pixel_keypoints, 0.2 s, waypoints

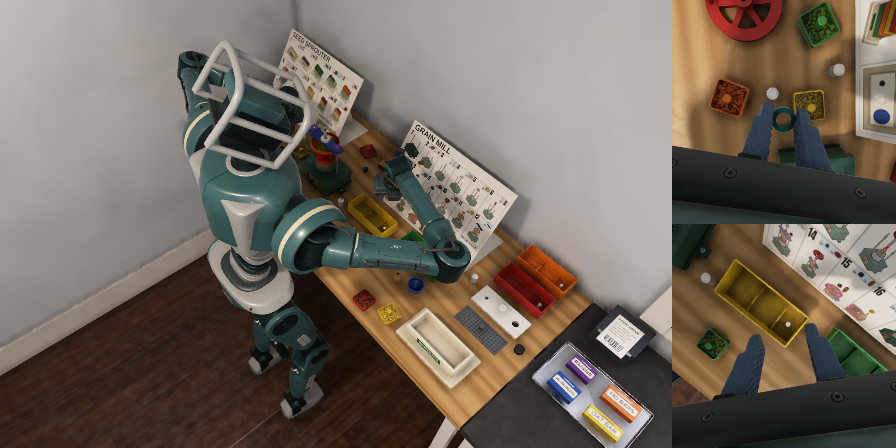R 165 -85 1541, 0 29 96, 100 -1 0, 41. L -179 -330 1794, -12 32 94, 92 -31 23, 21. Base. Camera 1371, 0 -61 -79

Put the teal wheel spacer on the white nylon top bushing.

R557435500543457500563457500 L469310420477341422471338429 B500500500
